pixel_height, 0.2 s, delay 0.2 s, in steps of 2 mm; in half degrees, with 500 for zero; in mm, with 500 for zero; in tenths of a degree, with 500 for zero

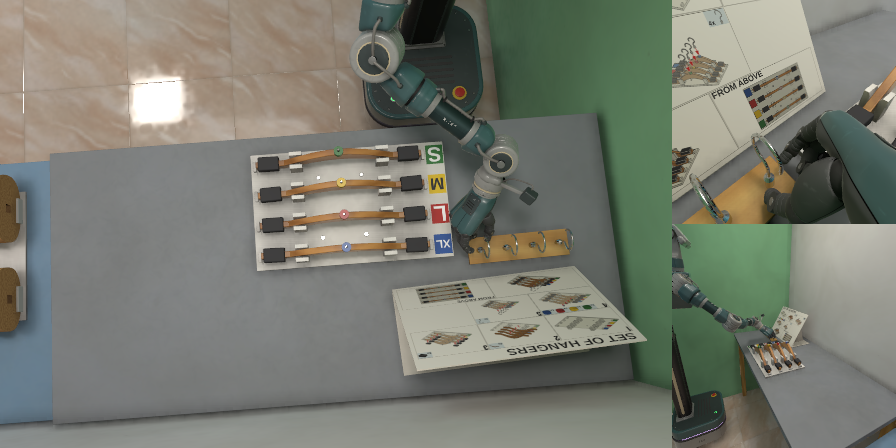R 312 1296 130, 33 82 -47, -82 -1 -58, 17, tips 15 24 124, 15 69 125, 6 44 75, -10 40 66, -21 39 59. Base. Camera 2119, 0 99 13, 100 1 0

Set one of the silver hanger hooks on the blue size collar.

R479247403500500500499t500500500i500499500m500500500r500500500l500500500 B500500500
